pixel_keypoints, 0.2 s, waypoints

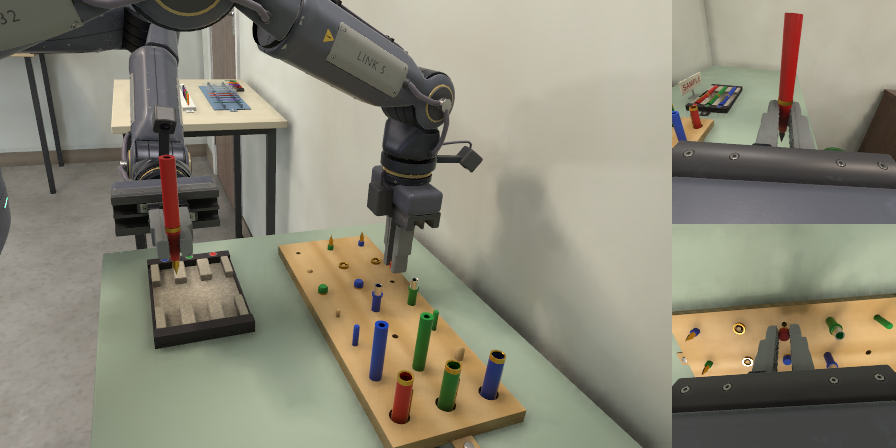R 82 50 700, -6 90 43, 36 42 -83, 12. L -157 19 492, 35 42 -83, -93 10 -34, 10. Base. Camera 374, 6 -90 -43

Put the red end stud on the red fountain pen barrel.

R567390466553513462559523475 L330458500327529503349526496 B500500500
